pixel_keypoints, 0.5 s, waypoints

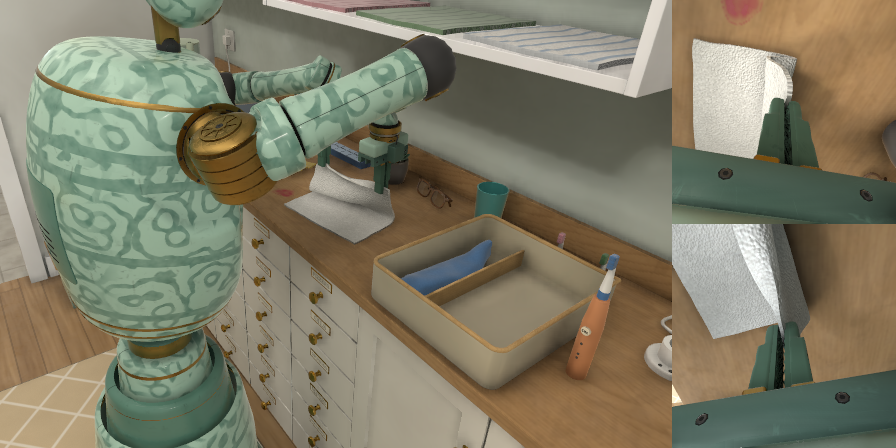R 102 -83 1173, -1 86 52, 72 -35 60, 4. L -31 -157 1294, -1 86 51, 73 -35 59, 2. Base. Camera 600, 3 -87 -49

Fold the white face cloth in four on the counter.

R561377541556450542561446538 L503344536506408534502411538 B500500500
